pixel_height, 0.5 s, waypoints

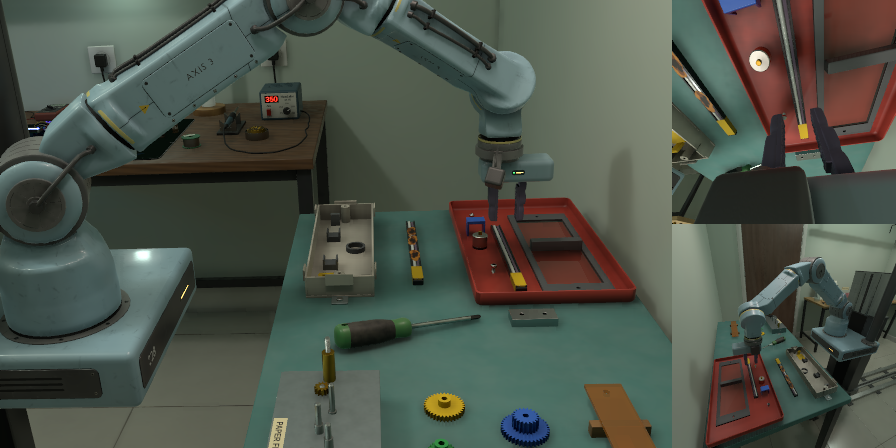R 228 413 1050, 0 100 0, 100 0 -4, 27. Base. Camera 498, -2 37 93, 100 5 0

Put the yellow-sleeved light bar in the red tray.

R444181144500500500523
